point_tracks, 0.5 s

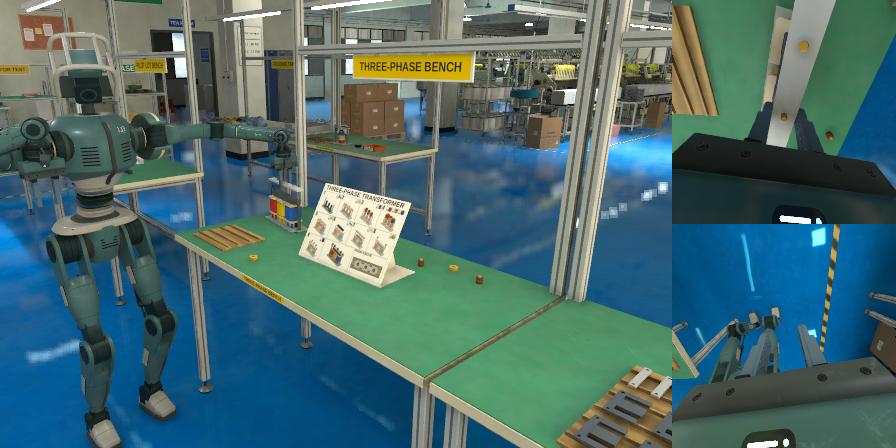R -836 -66 1476, 0 95 30, -64 23 -73, 39. L -228 -183 2278, 2 95 30, 85 -18 50, 31. Base. Camera 1506, 0 -95 -30
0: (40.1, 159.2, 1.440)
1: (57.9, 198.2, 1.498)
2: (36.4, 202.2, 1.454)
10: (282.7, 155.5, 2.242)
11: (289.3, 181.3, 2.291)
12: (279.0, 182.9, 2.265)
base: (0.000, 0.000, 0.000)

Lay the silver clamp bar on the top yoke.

0: (39.8, 159.4, 1.440)
1: (57.7, 198.4, 1.498)
2: (36.1, 202.4, 1.454)
10: (282.1, 157.4, 2.247)
11: (285.1, 183.7, 2.288)
12: (281.1, 184.2, 2.278)
